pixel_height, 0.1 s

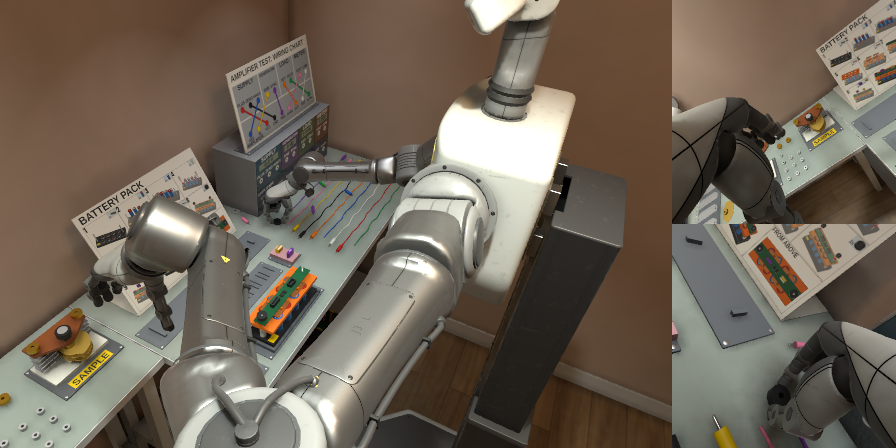R -140 999 1277, 0 100 1, -100 0 -5, 9, tips 16 33 133, 17 69 135, 7 47 77, -11 43 69. L -274 590 522, 0 100 0, 89 0 -46, 104, tips 9 10 133, 25 -112 135, 7 -113 135, -11 -113 131. Base. Camera 1013, 3 62 79, 100 -5 0

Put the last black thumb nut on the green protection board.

R277216026500500500491t501510498i501491498m500500497r500500497 L140304423 B500500500
